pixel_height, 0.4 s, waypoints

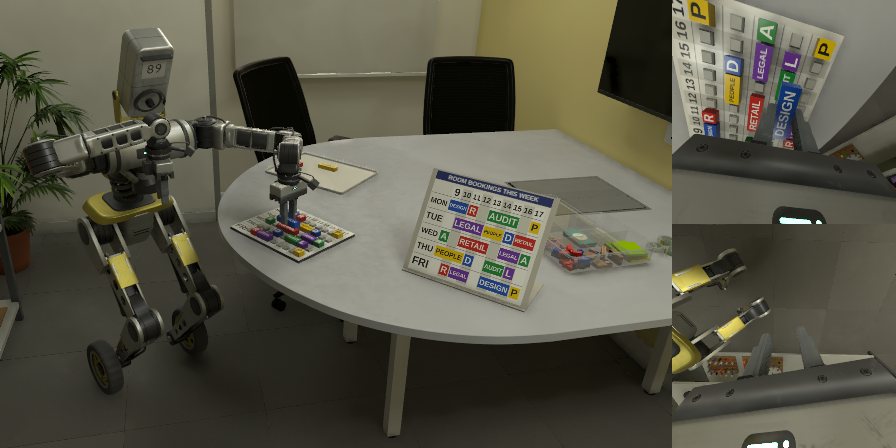R -464 723 1621, 0 100 0, 48 0 -88, 35. L -113 810 1687, -1 100 1, -66 0 -75, 23. Base. Camera 896, 2 44 90, 100 -4 0

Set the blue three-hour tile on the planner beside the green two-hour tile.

R162196172500500500500 L286233059499502499477 B500500500
